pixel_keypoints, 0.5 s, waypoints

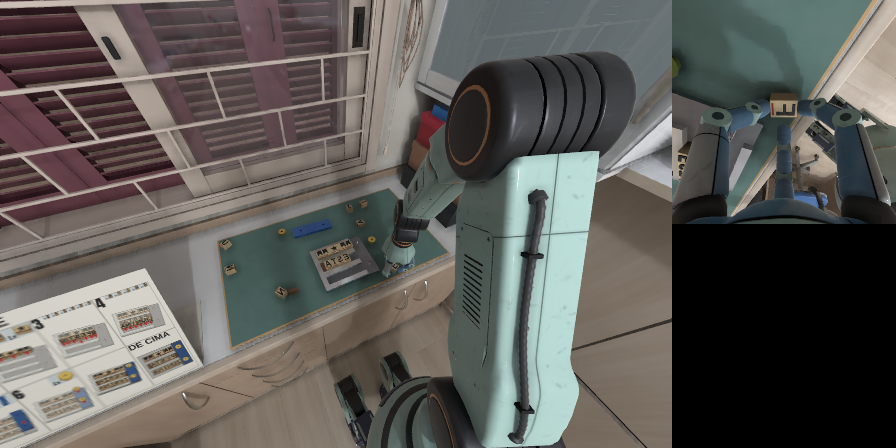R 184 143 737, 0 66 75, 34 71 -62, 32, tips 0 -26 146, 21 13 147, -18 10 146. Base. Camera 685, 0 -66 -75

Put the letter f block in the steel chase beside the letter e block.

R558517464547546460555556480t500504499i495496498m502498499 B500500500
